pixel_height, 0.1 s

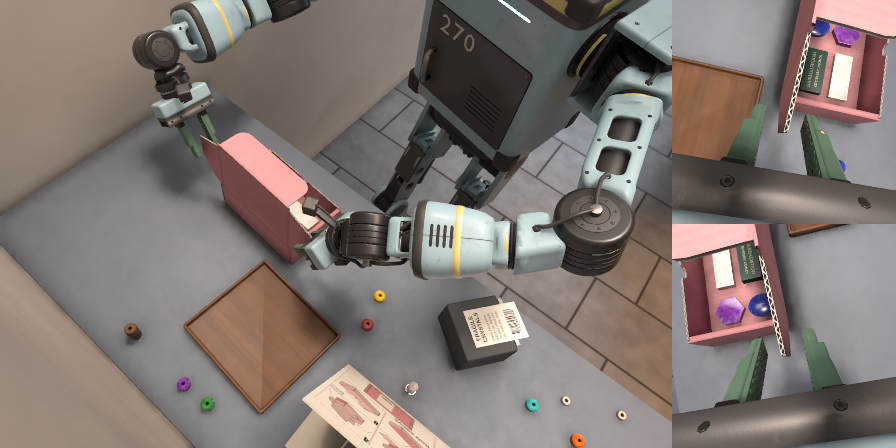R -214 817 669, 38 82 -43, -70 -4 -71, 35. L 14 817 445, -44 82 37, 69 4 72, 35. Base. Camera 976, 7 86 51, 100 -8 0

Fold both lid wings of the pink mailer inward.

R204146159500500500465 L308242159500500500465 B500500500
